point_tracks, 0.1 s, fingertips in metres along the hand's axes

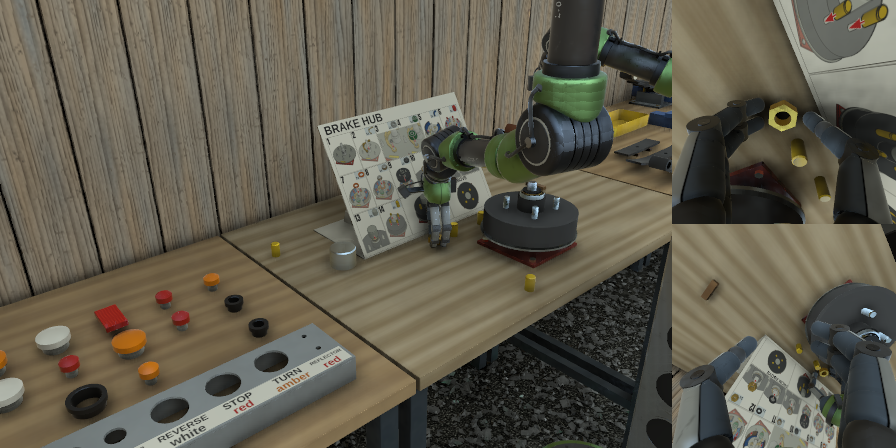R 472 -204 1355, 4 91 42, -2 42 -91, 59, tips 0 -39 145, 12 38 146, -12 37 146. L 222 24 1336, 5 90 42, -7 -42 90, 42, tips 0 30 146, 12 -29 147, -12 -29 147. Base. Camera 618, -5 -90 -43
0: (548.8, 80.0, 1.305)
1: (538.1, 128.3, 1.391)
2: (548.5, 138.4, 1.319)
3 thumb: (0.000, -0.039, 0.145)
4 index: (0.012, 0.038, 0.146)
5 middle: (-0.012, 0.037, 0.146)
10: (435.6, 183.7, 1.285)
11: (431.5, 227.8, 1.364)
12: (437.7, 240.0, 1.307)
13 thumb: (0.000, 0.030, 0.146)
14 index: (0.012, -0.029, 0.147)
15 middle: (-0.012, -0.029, 0.147)
base: (0.000, 0.000, 0.000)

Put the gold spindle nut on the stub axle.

4 index: (0.012, 0.038, 0.147)
5 middle: (-0.012, 0.038, 0.146)
10: (435.6, 184.2, 1.285)
11: (431.9, 229.1, 1.360)
12: (437.2, 239.5, 1.312)
13 thumb: (0.000, 0.025, 0.146)
14 index: (0.012, -0.024, 0.147)
15 middle: (-0.012, -0.025, 0.147)
